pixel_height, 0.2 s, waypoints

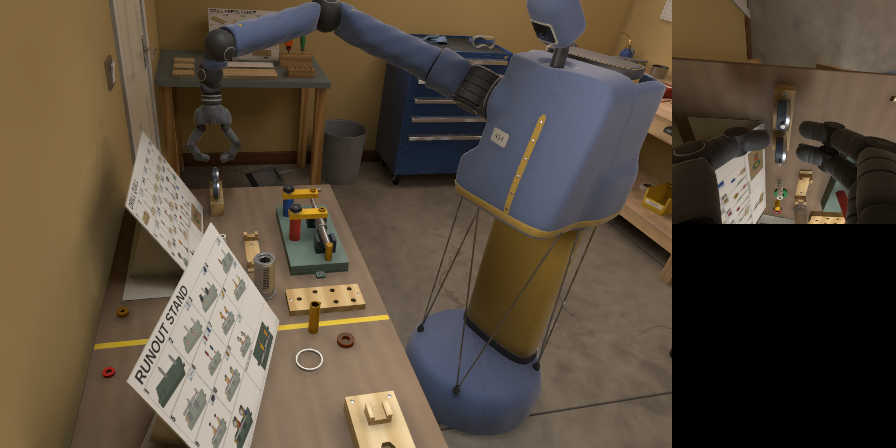R -324 709 1441, 5 98 -20, 97 -1 23, 32, tips 0 -28 158, 15 26 160, -15 26 160. Base. Camera 845, 4 53 84, 100 -8 0

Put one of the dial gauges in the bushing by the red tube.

R214165121501502500499t500500500i500500500m500500500 B499500500
